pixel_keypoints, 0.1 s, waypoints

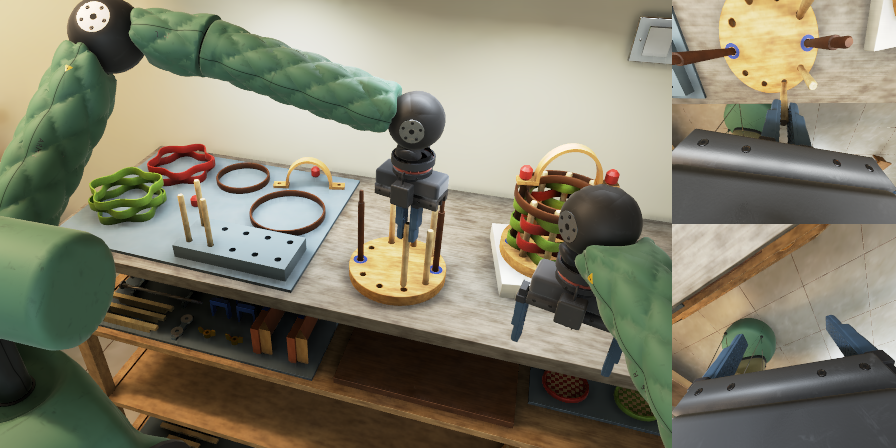R 309 170 771, 1 83 56, 85 29 -44, 110. L 124 13 971, 1 82 57, 85 29 -44, 11. Camera 718, -1 -82 -57

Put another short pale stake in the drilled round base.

R743582499676656499772711499 L575423505575516507565511502
